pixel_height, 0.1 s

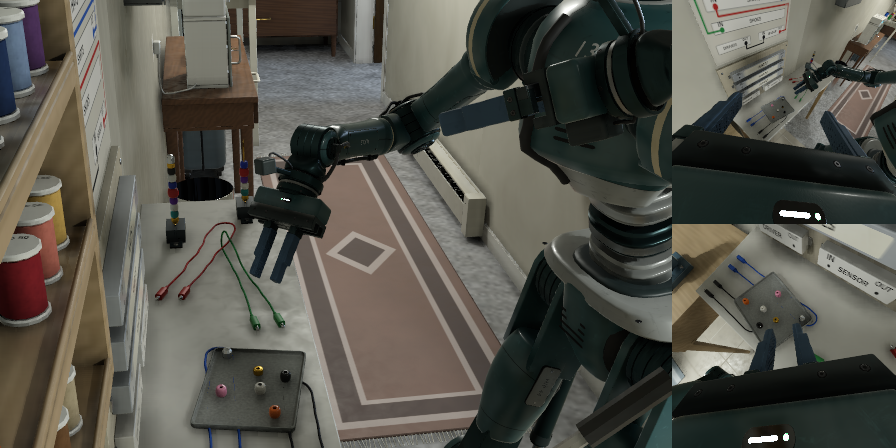R -92 588 1067, -32 73 -60, -88 1 48, 25. L 148 233 731, -68 43 60, 69 9 72, 110. Base. Camera 719, 1 43 90, 100 -2 0

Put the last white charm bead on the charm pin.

R268304101500488500500 L492112485500500500500 B500500500
